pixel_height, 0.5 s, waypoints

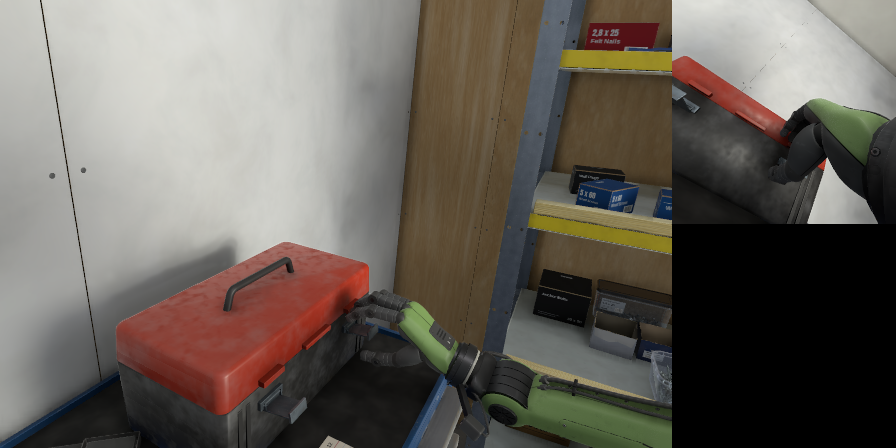R 57 389 593, -83 36 43, -33 -93 15, 53, tips 15 12 125, 21 80 126, 4 80 126, -12 81 122. Camera 489, 1 33 94, 100 -4 0

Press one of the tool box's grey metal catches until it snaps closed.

R368308126495500492499t500501500i500501500m500500499r500500500
